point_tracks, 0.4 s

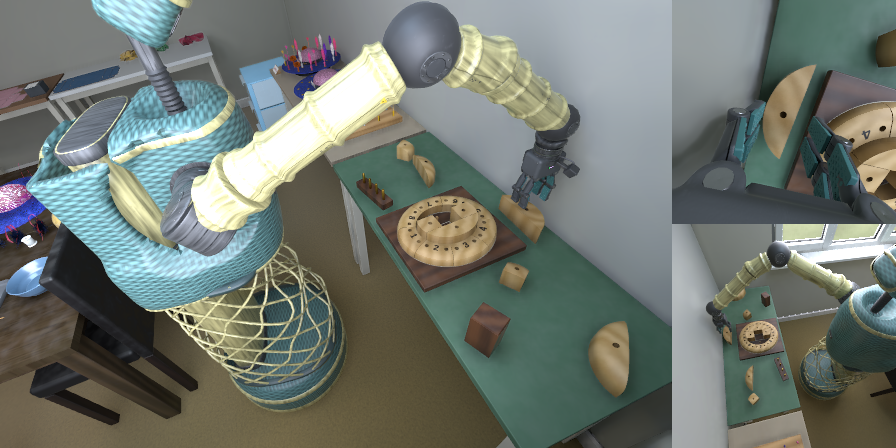R 556 -81 937, 14 69 71, -94 33 -13, 59. Base. Camera 803, -15 -69 -71
0: (542.1, 159.8, 0.852)
1: (541.1, 190.2, 0.943)
2: (517.5, 198.9, 0.932)
base: (0.000, 0.000, 0.000)

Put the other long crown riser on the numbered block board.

0: (542.6, 162.6, 0.858)
1: (542.2, 192.6, 0.947)
2: (518.2, 201.1, 0.939)
